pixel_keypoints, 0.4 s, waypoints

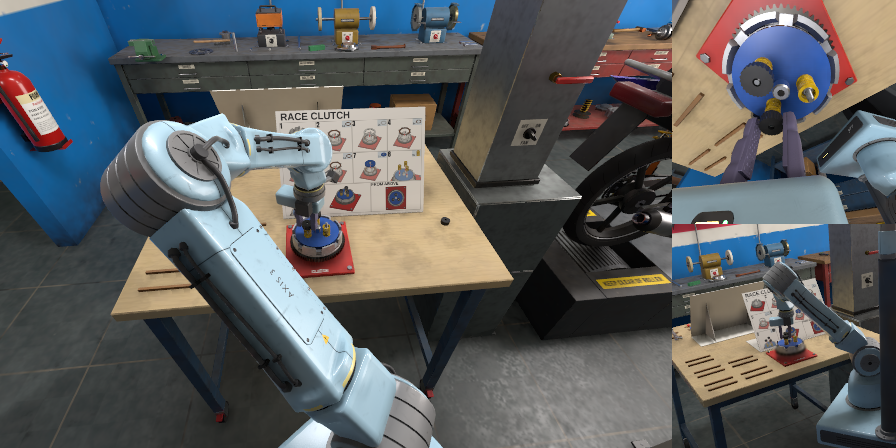R -58 1 750, 0 74 67, 93 24 -27, 26. Head -40 42. Camera 611, 0 -74 -67

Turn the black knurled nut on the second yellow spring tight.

R474434509465497495488494520 E501500
